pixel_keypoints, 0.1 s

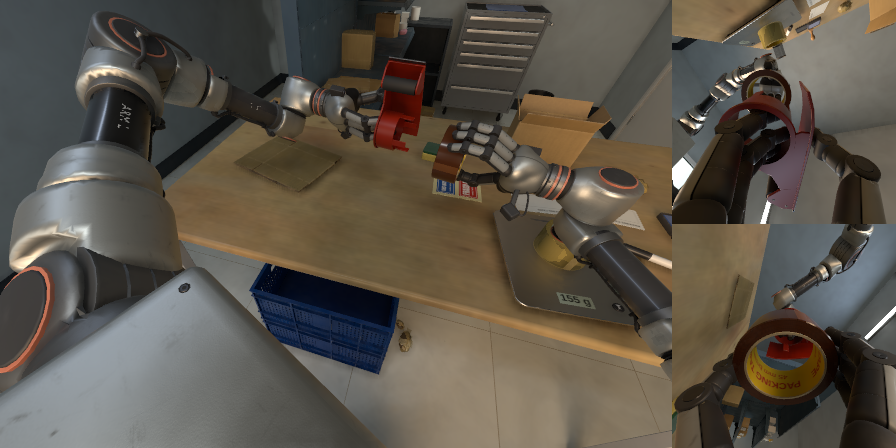R 232 -130 536, -87 -36 35, -21 -37 -90, 97, tips 0 -57 145, 23 53 146, 0 58 147, -23 54 146. L 114 -221 586, 87 36 -33, 45 -86 25, 16, tips 0 35 144, 23 -10 147, 0 1 144, -23 -9 147. Base. Camera 495, 0 -70 -71

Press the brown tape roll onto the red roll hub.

R664421535597408508607361531t500545493i500471498m500475500r500473499 L503324499554337496550348502t500461485i500524487m500515491r500527485 B500500500
